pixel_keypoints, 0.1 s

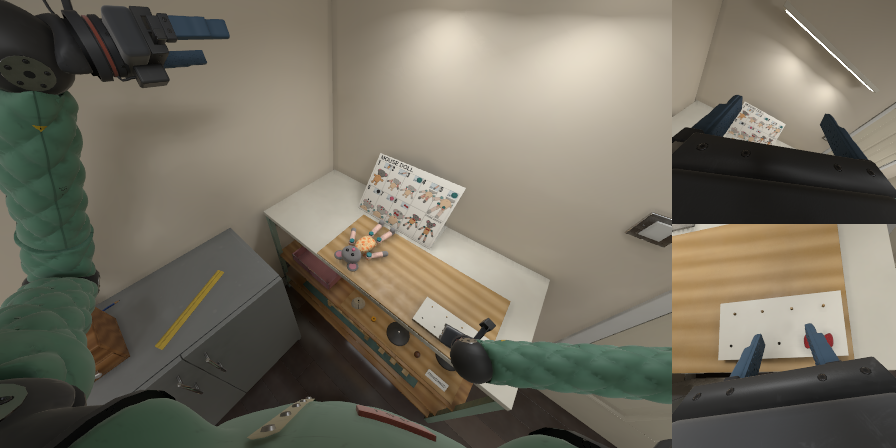R 381 346 700, 35 18 92, 82 41 -40, 57. L -207 -286 359, 70 -47 55, 68 19 -70, 110. Base. Camera 1618, 0 -69 -72

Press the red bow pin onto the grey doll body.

R637698481618667483644694475 L279236500 B500500500
